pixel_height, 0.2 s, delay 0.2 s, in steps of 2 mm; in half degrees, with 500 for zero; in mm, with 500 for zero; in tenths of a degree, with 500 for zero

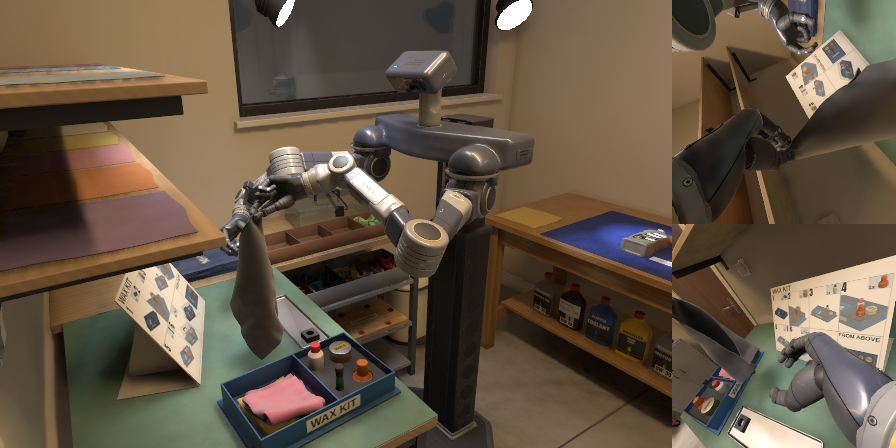R -291 556 1290, 52 46 -72, -81 0 -59, 40, tips 15 19 124, 24 74 125, 6 74 125, -10 40 66, -22 39 59. L -202 376 1079, -72 35 -61, 63 -6 -78, 0, tips 16 -40 126, 24 -52 126, 7 -49 127, -10 -43 56, -22 -41 51. Base. Camera 1576, -1 35 94, 100 3 0

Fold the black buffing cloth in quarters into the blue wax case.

R242248508497501497499t500501500i500501500m500501500r500499500l500500500 L253214600498480512500t501481493i498509497m498510495r500500500l500500500 B500500500
